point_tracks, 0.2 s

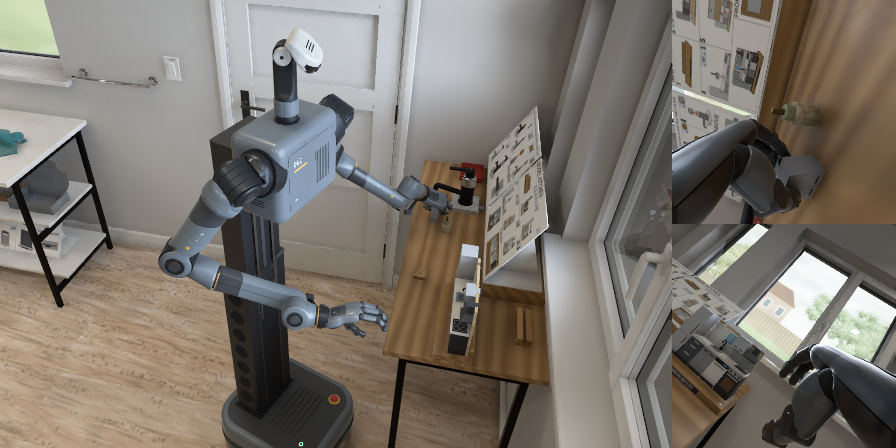R 100 285 1620, 70 58 43, 72 -55 -44, 63, tips 17 7 124, 27 86 125, 6 86 125, -16 86 121. L 400 -56 2304, 16 27 95, -97 -14 20, 36, tips 17 -19 123, 26 -72 124, 6 -71 124, -13 -40 64. Base. Camera 2240, 2 -80 -61
0: (341.2, 303.1, 1.569)
1: (360.1, 332.3, 1.638)
2: (382.3, 318.3, 1.601)
3: (0.017, 0.007, 0.124)
4: (0.027, 0.086, 0.125)
5: (0.006, 0.086, 0.125)
6: (-0.016, 0.086, 0.121)
10: (436.4, 199.6, 2.190)
11: (429.0, 207.9, 2.309)
12: (443.3, 209.8, 2.298)
13: (0.017, -0.019, 0.123)
14: (0.026, -0.072, 0.124)
15: (0.006, -0.071, 0.124)
16: (-0.013, -0.040, 0.064)
base: (0.000, 0.000, 0.000)

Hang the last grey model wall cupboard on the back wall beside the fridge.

0: (341.2, 303.2, 1.568)
1: (360.1, 332.4, 1.637)
2: (382.3, 318.4, 1.601)
3: (0.017, 0.006, 0.124)
10: (436.4, 199.6, 2.189)
11: (430.9, 208.1, 2.307)
12: (441.4, 209.6, 2.299)
13: (0.018, -0.032, 0.121)
14: (0.026, -0.066, 0.124)
15: (0.006, -0.063, 0.122)
16: (-0.013, -0.040, 0.059)
